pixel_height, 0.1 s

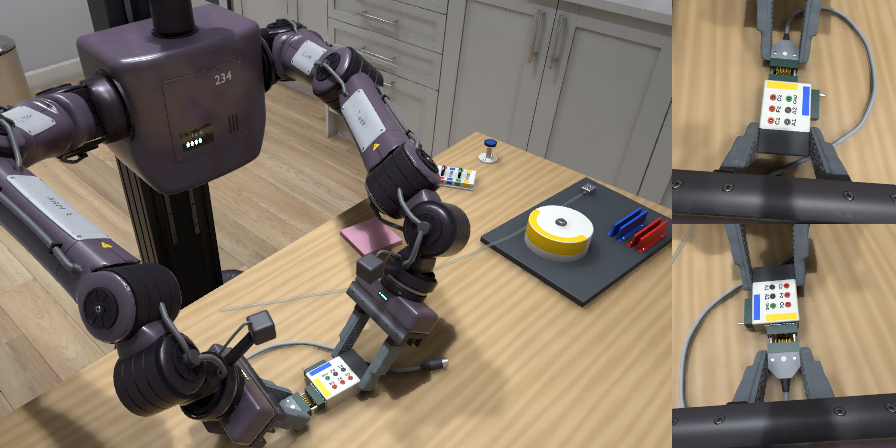R -57 625 458, 54 76 37, 57 0 -82, 32. L 24 622 520, -47 82 -32, -56 0 83, 49. Camera 646, 0 60 80, 100 0 0

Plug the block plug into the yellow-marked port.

R294404021500499500468 L351365024500500500490
